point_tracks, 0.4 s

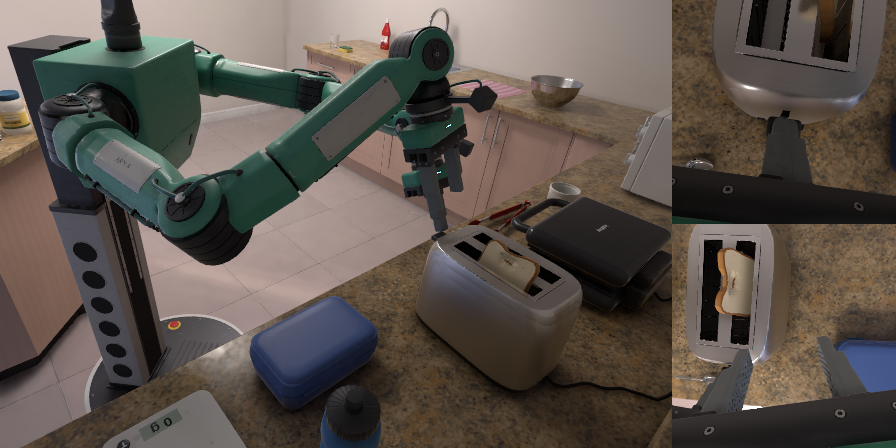R 173 -49 682, 27 89 38, -63 46 -63, 60. L 214 2 885, 25 96 14, -81 28 -51, 0. Camera 648, 5 -84 -53
0: (430.9, 117.4, 0.636)
1: (456.2, 182.0, 0.707)
2: (432.5, 202.9, 0.657)
10: (426.9, 166.6, 0.868)
11: (436.4, 225.4, 0.880)
12: (443.2, 222.6, 0.890)

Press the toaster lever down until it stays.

0: (430.8, 116.8, 0.637)
1: (456.1, 181.3, 0.708)
2: (432.4, 202.2, 0.658)
10: (424.5, 185.9, 0.890)
11: (433.7, 243.1, 0.902)
12: (440.4, 240.2, 0.912)
